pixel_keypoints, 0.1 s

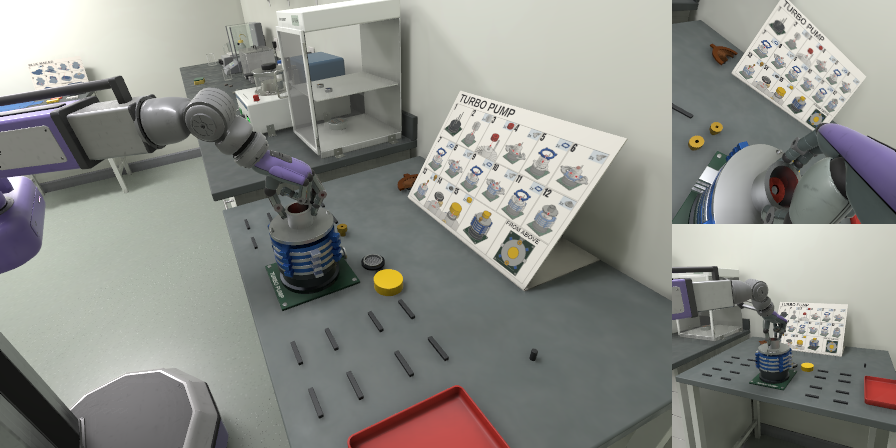R -73 -27 706, 9 85 52, 98 -17 10, 40, tips 15 20 122, 24 76 123, 6 76 123, -8 28 64, -17 31 56. Base. Camera 516, -11 -84 -54

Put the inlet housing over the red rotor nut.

R452390501450480502473475500t504542480i497477495m500477492r500500499l500500501 B500500500
